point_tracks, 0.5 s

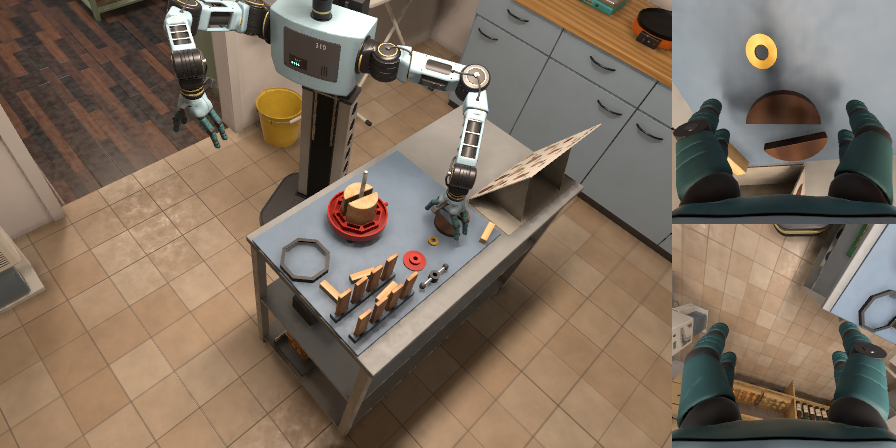R -380 -257 1331, -9 59 80, 91 37 -17, 112, tips 19 -66 131, 19 66 131, -19 66 131, -19 -66 131. L 365 -15 1582, -3 56 83, -57 -69 45, 112, tips 19 71 128, 19 -72 128, -19 -72 128, -19 72 128. Base. Camera 1285, 9 -60 -80
0: (192.7, 96.2, 1.235)
1: (178.8, 123.0, 1.342)
2: (219.6, 138.9, 1.319)
3: (0.019, -0.066, 0.131)
4: (0.019, 0.066, 0.131)
5: (-0.019, 0.066, 0.131)
6: (-0.019, -0.066, 0.131)
10: (453.6, 196.5, 1.483)
11: (431.9, 205.1, 1.612)
12: (458.5, 232.4, 1.553)
13: (0.019, 0.071, 0.128)
14: (0.019, -0.072, 0.128)
15: (-0.019, -0.072, 0.128)
16: (-0.019, 0.072, 0.128)
base: (0.000, 0.000, 0.000)

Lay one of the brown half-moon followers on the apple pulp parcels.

0: (192.7, 96.1, 1.235)
1: (178.8, 123.0, 1.342)
2: (219.6, 138.8, 1.319)
10: (450.9, 203.3, 1.510)
11: (429.8, 211.3, 1.639)
12: (455.8, 238.3, 1.580)
13: (0.019, 0.072, 0.128)
16: (-0.019, 0.071, 0.128)
